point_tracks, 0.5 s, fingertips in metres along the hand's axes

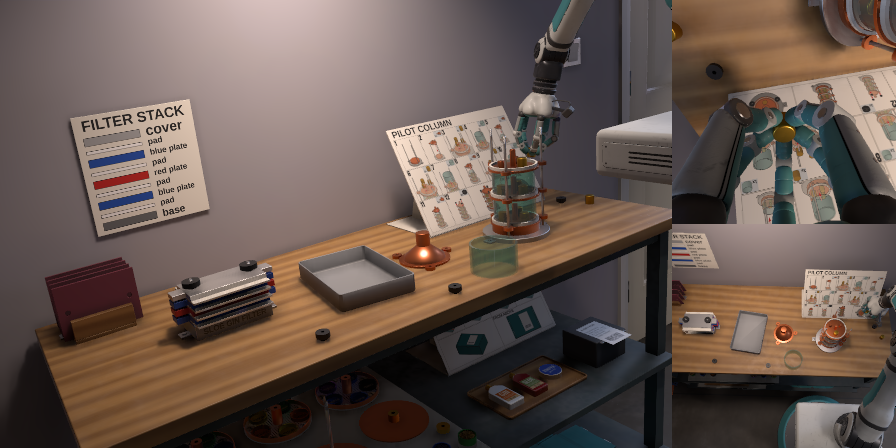R 520 -198 1686, -10 94 32, -88 -24 42, 16, tips 0 -17 145, 15 -5 145, 9 13 145, -9 13 145, -15 -5 146. Base. Camera 515, -12 -95 -28
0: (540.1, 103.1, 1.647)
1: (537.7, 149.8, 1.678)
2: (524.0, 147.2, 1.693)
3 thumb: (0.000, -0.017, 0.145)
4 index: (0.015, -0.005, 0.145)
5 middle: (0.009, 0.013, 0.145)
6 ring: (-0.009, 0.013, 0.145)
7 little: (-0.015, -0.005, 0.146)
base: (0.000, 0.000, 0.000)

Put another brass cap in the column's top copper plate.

0: (539.8, 95.3, 1.642)
1: (534.6, 141.7, 1.676)
2: (526.4, 140.2, 1.685)
3 thumb: (0.000, -0.001, 0.135)
4 index: (-0.007, 0.003, 0.130)
5 middle: (-0.005, -0.005, 0.130)
6 ring: (0.003, -0.006, 0.130)
7 little: (0.009, 0.001, 0.129)
